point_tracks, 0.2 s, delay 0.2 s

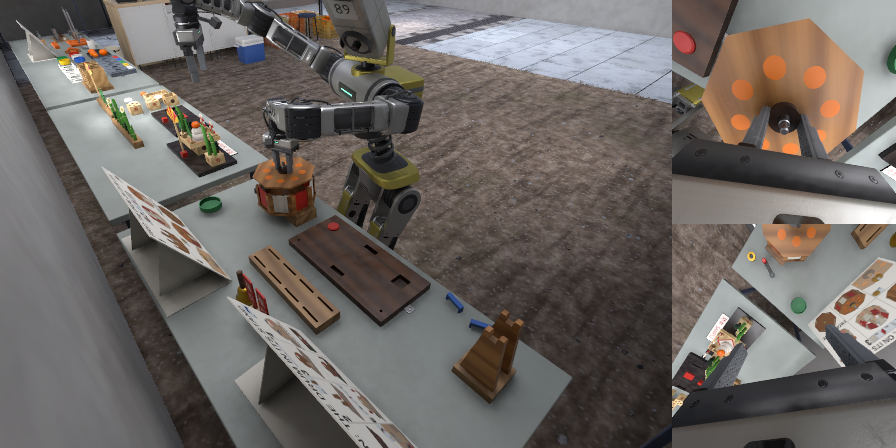R -416 -465 1102, 2 78 63, 9 63 -77, 110. L -178 -192 1237, 1 78 63, -88 -29 37, 38. Base. Camera 800, -1 -78 -63
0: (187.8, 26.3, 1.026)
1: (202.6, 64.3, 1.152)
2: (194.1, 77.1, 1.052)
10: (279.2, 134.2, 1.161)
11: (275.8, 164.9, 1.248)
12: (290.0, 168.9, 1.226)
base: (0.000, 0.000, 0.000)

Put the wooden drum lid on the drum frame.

0: (187.8, 26.3, 1.026)
1: (202.6, 64.2, 1.152)
2: (194.1, 77.0, 1.052)
10: (280.3, 143.2, 1.182)
11: (281.4, 174.1, 1.261)
12: (286.3, 175.5, 1.253)
